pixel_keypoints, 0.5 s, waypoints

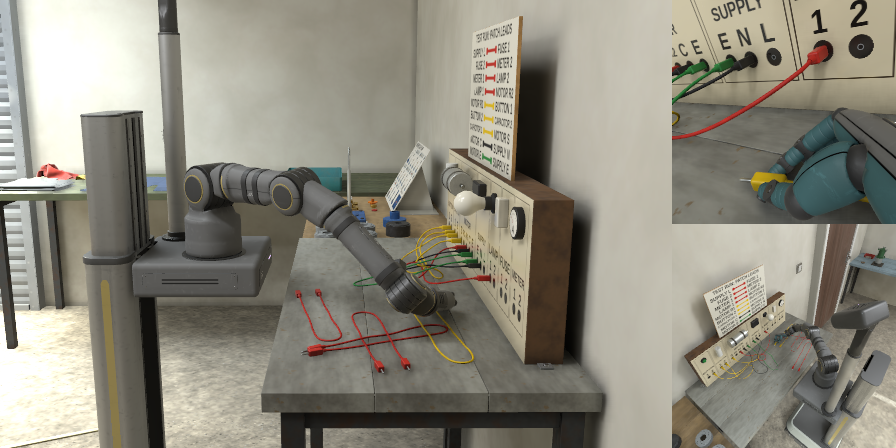R 215 183 1504, -13 35 93, 99 -3 15, 0, tips 14 30 104, 14 48 106, 5 34 54. Base. Camera 499, 0 -98 -21

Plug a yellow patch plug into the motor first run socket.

R615595478594617479606616480t504531483i505470482m500500500 B500500500
